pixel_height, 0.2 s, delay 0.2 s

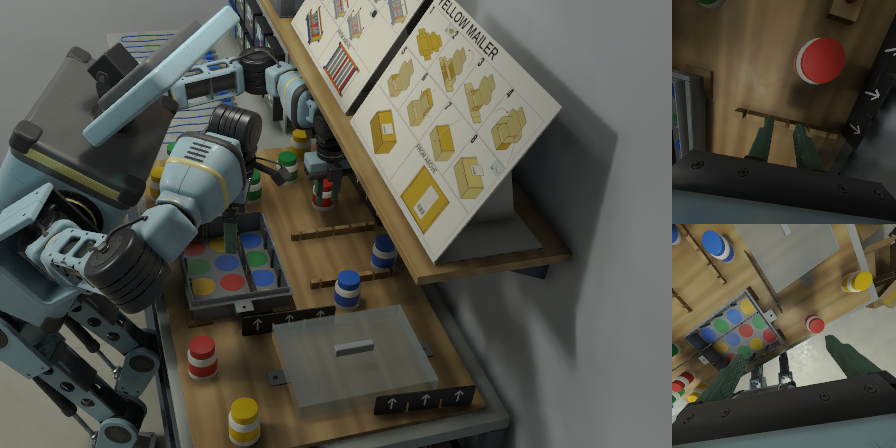R -113 902 1118, 0 100 0, -5 0 -100, 110. L 63 1104 1493, 0 100 -1, 95 0 32, 28. Base. Camera 1208, 5 62 78, 100 -8 0

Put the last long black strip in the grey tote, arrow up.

L356186104500498500500
